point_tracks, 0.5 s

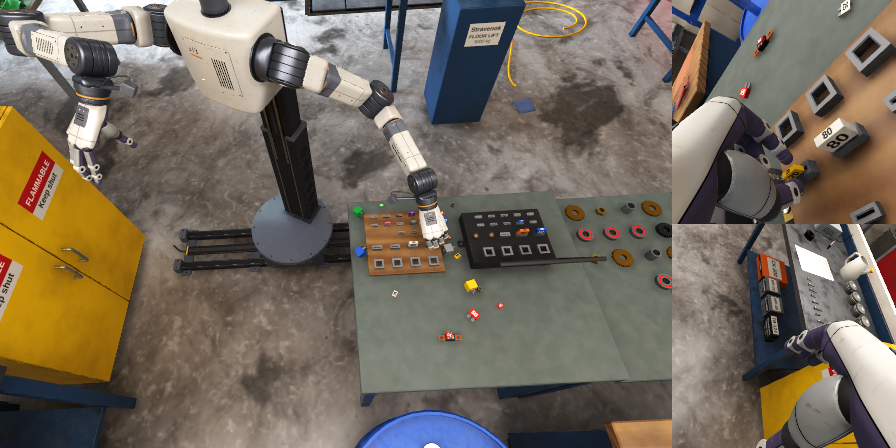R -514 -146 849, 4 50 86, -46 78 -43, 96, tips 15 -12 123, 21 106 124, 4 106 125, -13 107 122, -28 104 102. L 317 60 1222, 31 53 79, -7 -82 57, 7, tips 15 -31 124, 15 -62 125, 6 -44 74, -10 -40 66, -22 -39 59. Base. Camera 2019, -4 -50 -86
0: (80.1, 121.5, 0.745)
1: (130.9, 142.9, 0.874)
2: (94.7, 178.0, 0.824)
3: (0.015, -0.012, 0.123)
4: (0.021, 0.106, 0.124)
5: (0.004, 0.106, 0.125)
6: (-0.013, 0.107, 0.122)
7: (-0.028, 0.104, 0.102)
10: (426.1, 222.1, 1.127)
11: (429.2, 237.7, 1.230)
12: (430.9, 244.5, 1.214)
13: (0.015, -0.031, 0.124)
14: (0.015, -0.062, 0.125)
15: (0.006, -0.044, 0.074)
16: (-0.010, -0.040, 0.066)
17: (-0.022, -0.039, 0.059)
base: (0.000, 0.000, 0.000)

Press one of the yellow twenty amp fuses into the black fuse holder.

10: (426.1, 222.0, 1.127)
11: (429.3, 238.5, 1.228)
12: (430.7, 243.6, 1.216)
13: (0.015, -0.038, 0.124)
14: (0.016, -0.054, 0.125)
15: (0.006, -0.044, 0.075)
16: (-0.010, -0.040, 0.065)
17: (-0.021, -0.039, 0.059)
